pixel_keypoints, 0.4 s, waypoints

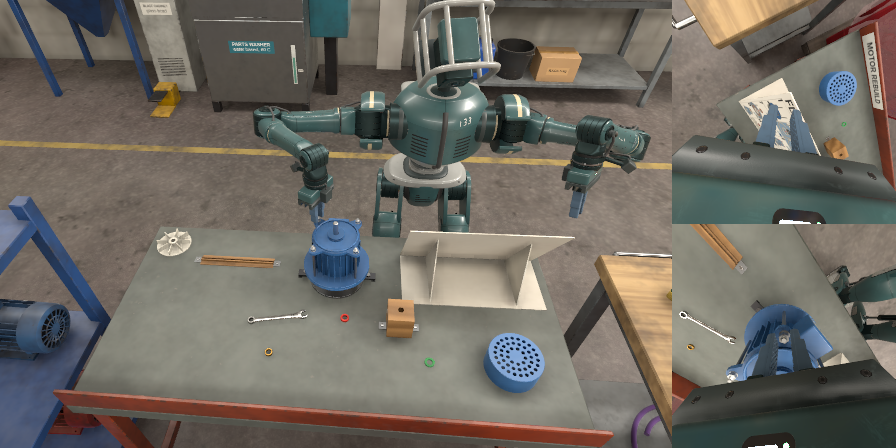R -55 -25 1284, 1 72 69, 54 -59 60, 19. L 608 -33 1103, 6 88 47, -69 38 -62, 19. Base. Camera 1839, -1 -72 -69

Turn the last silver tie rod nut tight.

R479438500482493498479480501 L747412500 B500500500
